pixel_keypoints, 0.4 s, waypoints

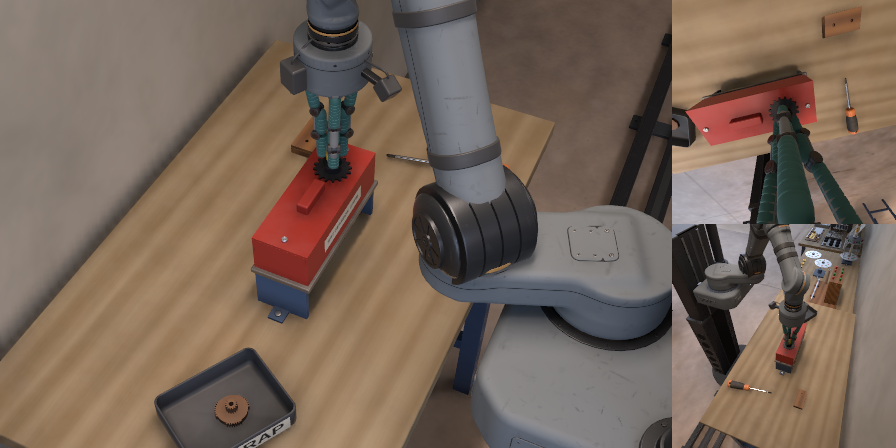R -5 -102 1292, -1 67 74, -8 -74 67, 16. Base. Camera 1059, 0 -67 -74

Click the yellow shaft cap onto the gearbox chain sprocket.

R496296503496402507495388499 B500500500
